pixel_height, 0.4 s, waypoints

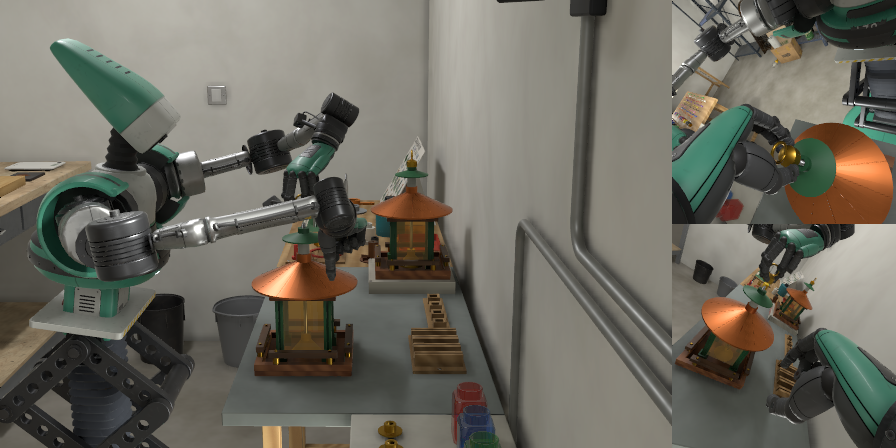R -9 416 1430, -1 94 34, 14 -34 93, 24, tips 15 20 124, 15 74 125, 6 43 74, -10 40 66, -21 39 59. L -75 369 1680, 0 100 0, 67 0 74, 20, tips 15 -28 124, 24 -63 125, 7 -63 125, -10 -42 56, -22 -42 51. Base. Camera 700, 0 23 97, 100 1 0

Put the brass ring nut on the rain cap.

R333262284499500500501t500500500i500499500m500500499r500500500l500500499 L301209328500500500486t501490497i498505498m500505498r500500500l500500500 B500500500
